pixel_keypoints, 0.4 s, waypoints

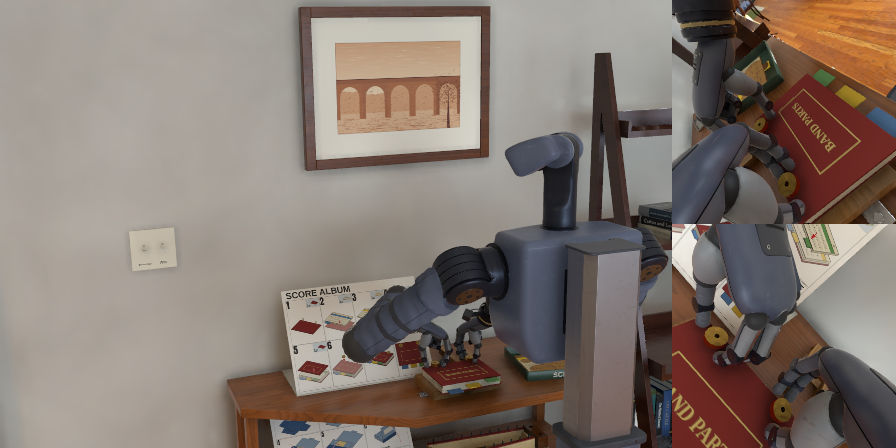R 386 386 2116, 4 98 20, -55 -15 82, 30, tips 14 24 124, 24 68 125, 6 69 125, -10 41 58, -22 41 52. L 282 395 2084, 2 98 20, -98 6 -19, 31, tips 16 -23 125, 24 -70 126, 6 -69 126, -10 -42 58, -22 -41 52. Base. Camera 886, -3 -98 -20

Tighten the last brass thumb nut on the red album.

R631638500642696508621696493t501500500i500501500m500501499r500498508l500499506 L597645499593709490601699509t499500500i500500500m500499500r500502508l500501506 B500500500
